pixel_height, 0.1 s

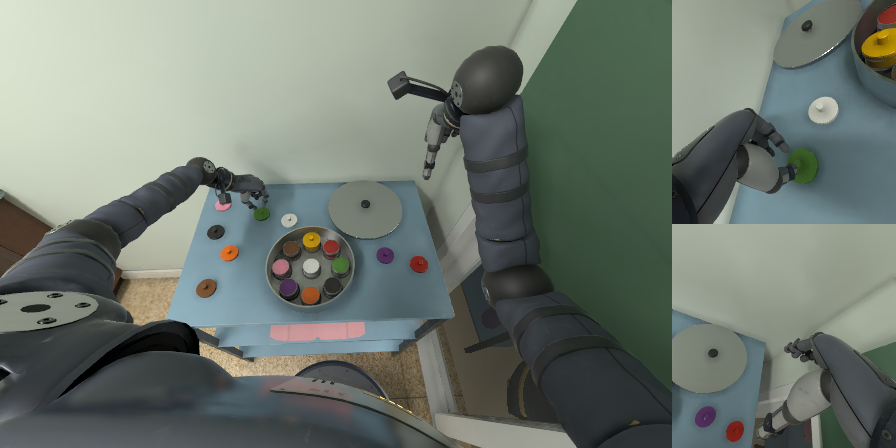R 194 347 417, 0 100 0, 27 0 96, 96, tips 15 -12 123, 21 106 124, 4 106 125, -13 107 122, -28 104 102. L -260 662 538, 0 100 -1, -83 0 -56, 7, tips 15 -31 124, 16 -63 125, 7 -43 74, -10 -40 66, -21 -39 59. Base. Camera 719, 0 82 57, 100 0 0

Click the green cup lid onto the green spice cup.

R429153372 L257204056501500500502t500502500i500499500m500500500r500500500l500500500 B500500500
